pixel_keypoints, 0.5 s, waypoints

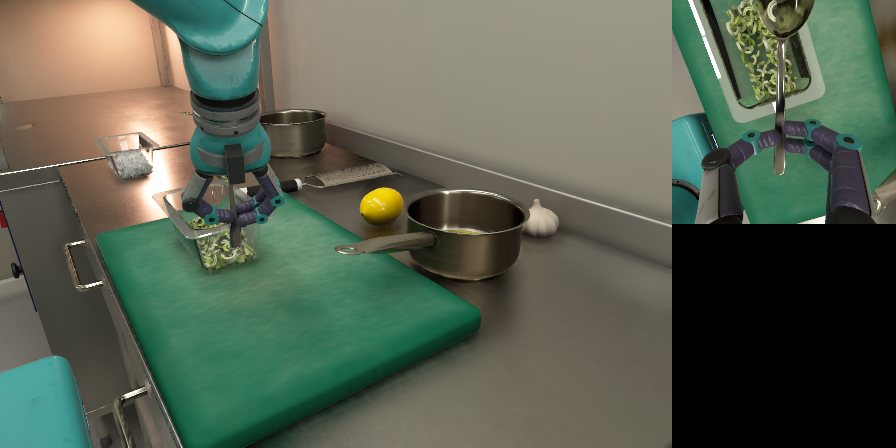R -107 -4 529, -7 72 69, 96 -15 25, 2, tips 0 -10 109, 10 6 109, -10 6 108. Camera 1208, -3 -91 -40

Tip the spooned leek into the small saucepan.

R382347497404487507420489490t500504497i500498498m500497499
